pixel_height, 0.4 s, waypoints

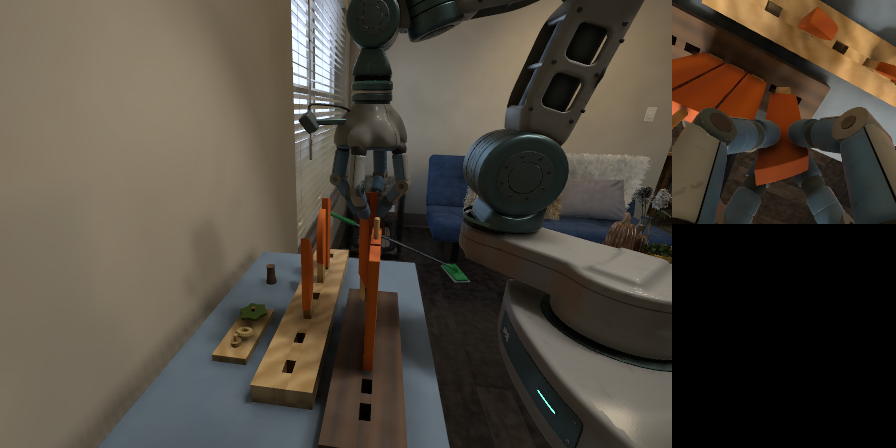R 55 153 511, 2 100 1, 44 -2 90, 17, tips 0 -18 156, 19 0 156, 0 19 157, -19 0 156. Base. Camera 405, 1 34 94, 100 -1 0

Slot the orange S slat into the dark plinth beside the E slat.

R376207247500536500485t500522488i467499477m498466476r534499477 B500500500
